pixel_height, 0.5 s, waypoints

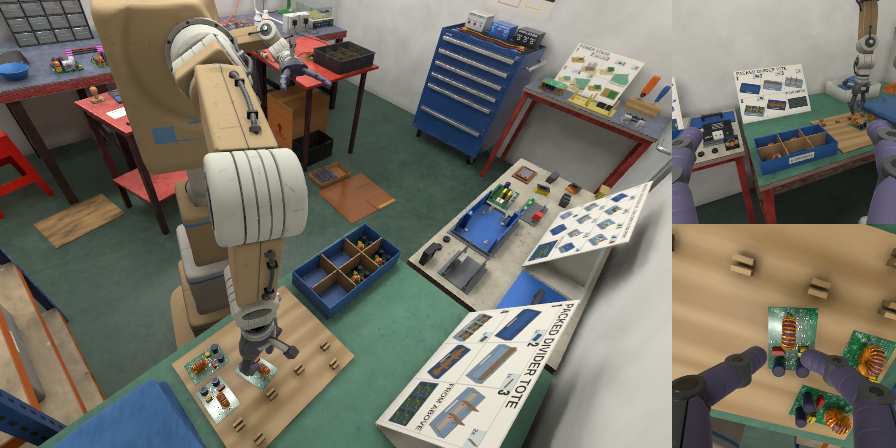R -75 724 293, 2 100 2, -51 3 -86, 26, tips 0 -22 146, 0 21 146. L -41 425 1012, 43 7 -90, -90 1 -43, 126, tips 0 75 146, 0 -74 147. Base. Camera 812, 8 71 70, 99 -12 0

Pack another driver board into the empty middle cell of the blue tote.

R261365048500499501499 L305084386500500500500 B500500500
